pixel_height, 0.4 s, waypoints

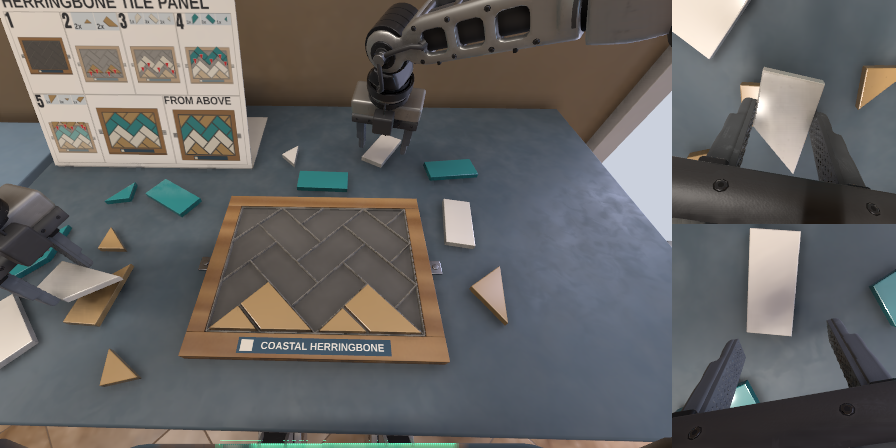R 92 345 463, 8 96 26, 96 -1 -27, 71. L -367 344 171, -1 100 0, 25 0 97, 47. Base. Head 0 53. Camera 405, 0 80 61, 100 0 0

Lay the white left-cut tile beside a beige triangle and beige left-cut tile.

R384129054506534498500 L116270060500574499490 B500500500
